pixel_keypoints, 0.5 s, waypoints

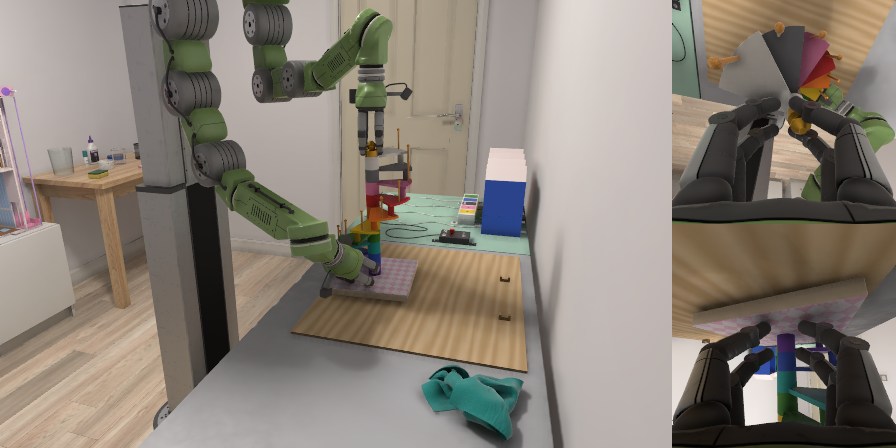R 61 121 1147, 45 37 81, -83 -17 53, 29, tips 18 -22 146, 18 23 145, -18 21 146, -18 -21 146. L 81 -173 1111, 2 95 31, -12 31 -94, 8, tips 20 12 143, 18 -11 143, -18 -13 145, -18 13 145. Base. Camera 1310, -1 -95 -31

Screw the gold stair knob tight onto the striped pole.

R502554504531580505517574502t500501500i500497501m500500500r500500500 L534309500534392481534384519t498523505i500478505m500489501r500517502 B500500500
